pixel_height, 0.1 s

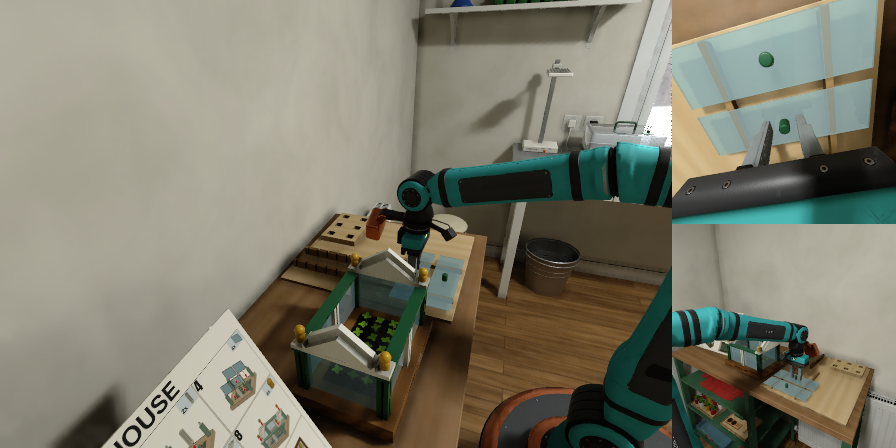R 182 582 822, 0 100 0, -42 0 -91, 33. Camera 620, -2 47 88, 100 4 0

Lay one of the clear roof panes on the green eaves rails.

R413268037500500500467
